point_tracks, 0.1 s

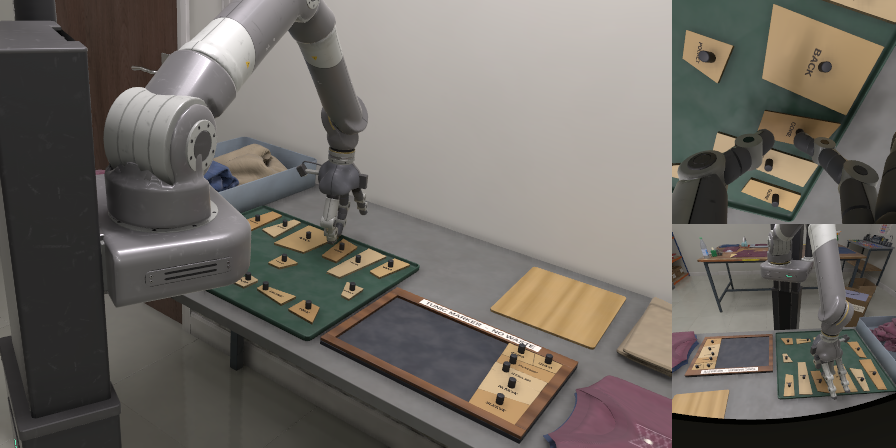R -2 16 1580, -7 91 41, 33 -37 87, 21, tips 0 -23 176, 30 123 159, 0 21 178, -30 124 157. Base. Camera 713, 8 -91 -40
0: (338.2, 182.4, 1.530)
1: (331.4, 233.3, 1.562)
2: (337.2, 226.7, 1.598)
3: (0.000, -0.023, 0.176)
4: (0.030, 0.123, 0.159)
5: (0.000, 0.021, 0.178)
6: (-0.030, 0.124, 0.157)
base: (0.000, 0.000, 0.000)

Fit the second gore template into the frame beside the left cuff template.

0: (322.2, 175.7, 1.564)
1: (316.8, 225.7, 1.596)
2: (321.5, 219.1, 1.632)
3: (0.000, -0.024, 0.176)
4: (0.030, 0.126, 0.156)
